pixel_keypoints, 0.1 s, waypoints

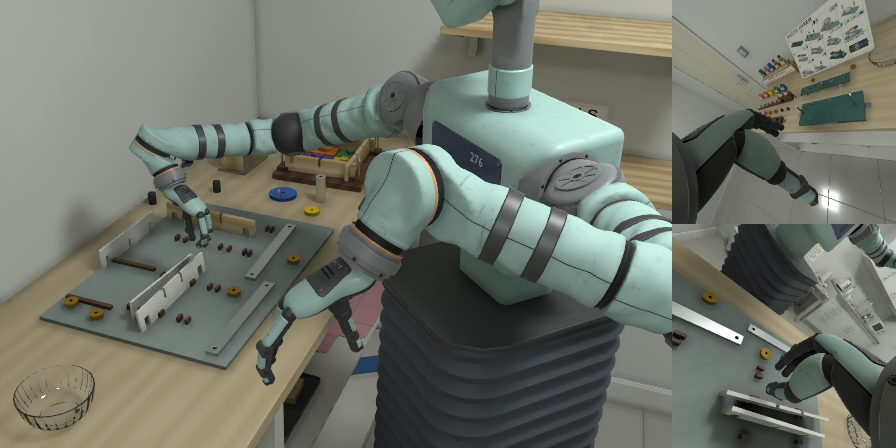R -277 29 1437, -1 88 47, 75 32 -58, 19, tips 13 24 105, 18 55 105, 3 55 105. L -24 134 730, -2 88 48, 91 -19 38, 81, tips 13 10 103, 18 -89 104, 3 -90 105. Base. Camera 828, 2 -88 -48

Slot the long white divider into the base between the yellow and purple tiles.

R344450479340527480358538480t500500500i500501500m501501500 L476544500520676500430714500 B500500500
